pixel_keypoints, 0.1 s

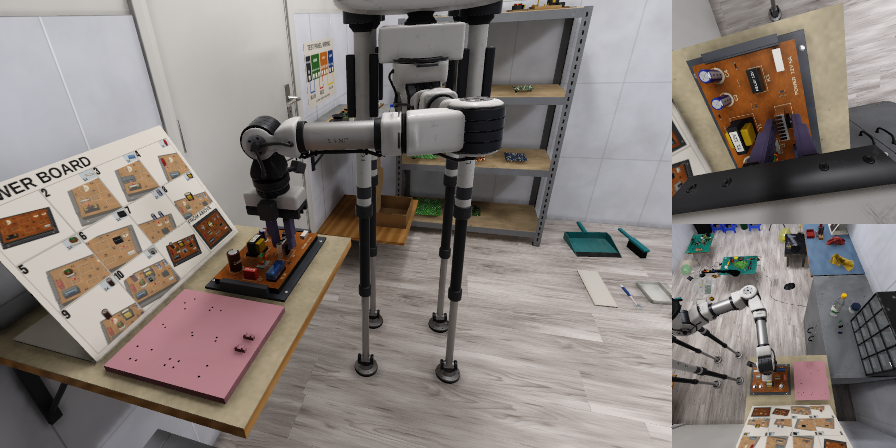R -108 36 790, 9 84 54, 95 9 -30, 24. Base. Camera 437, -6 -88 -47

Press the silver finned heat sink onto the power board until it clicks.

R436429484437506486456509485
